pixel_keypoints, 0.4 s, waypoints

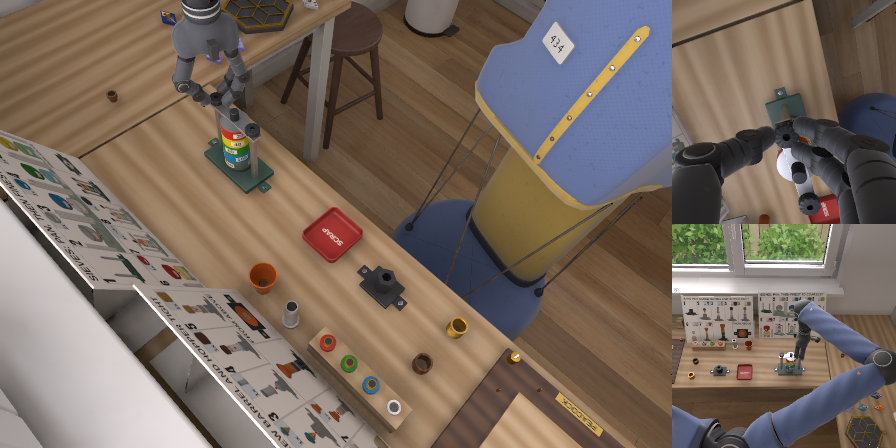R -233 -249 946, -10 51 86, 90 -32 30, 17, tips 0 -20 176, 15 19 178, -15 19 178. Base. Camera 1621, 11 -51 -85

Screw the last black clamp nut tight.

R371227502373301508384306495t500508497i500494498m500494498 B500500500
